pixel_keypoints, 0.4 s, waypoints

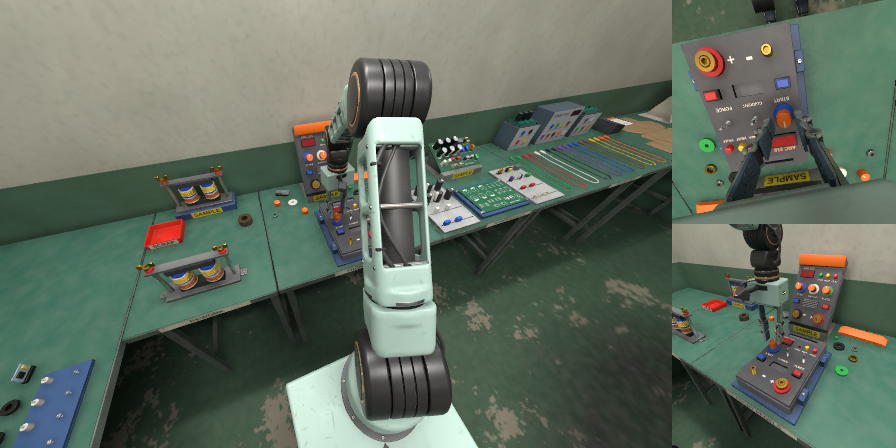R 4 -49 832, 0 70 72, -90 31 -30, 36. Base. Camera 681, 0 -69 -72

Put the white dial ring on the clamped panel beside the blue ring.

R492428417500467430486476423
